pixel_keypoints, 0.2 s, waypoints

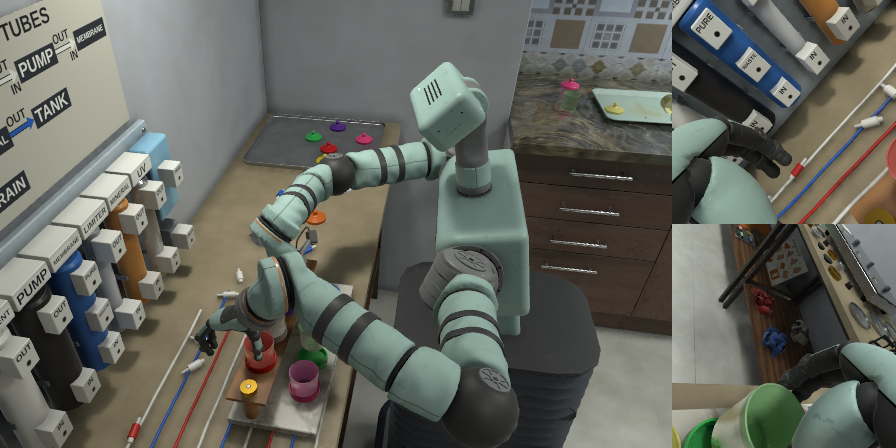R -43 193 1014, 1 81 59, 57 49 -67, 46, tips 12 9 105, 20 68 105, 6 68 105. L -162 201 854, 0 81 59, 97 13 -18, 64, tips 13 -1 105, 20 -77 105, 5 -78 105. Base. Camera 1727, 0 -81 -59

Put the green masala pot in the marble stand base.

R474598516469654510483679520t501511499i500495499m499495499 L389604502424694500373679502t500500500i500500500m500500500 B500500500
